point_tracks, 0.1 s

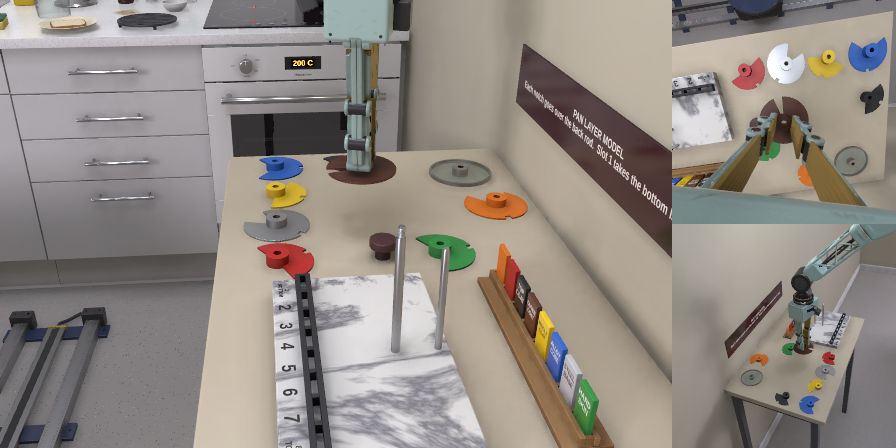R 36 -106 979, 0 88 48, 20 -47 86, 29. Base. Camera 1377, 0 -88 -47
0: (361.8, 63.5, 0.921)
1: (357.6, 154.5, 0.958)
2: (363.3, 141.4, 1.000)
base: (0.000, 0.000, 0.000)

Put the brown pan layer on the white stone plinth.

0: (367.7, 57.7, 0.863)
1: (363.4, 153.7, 0.902)
2: (368.5, 143.3, 0.935)
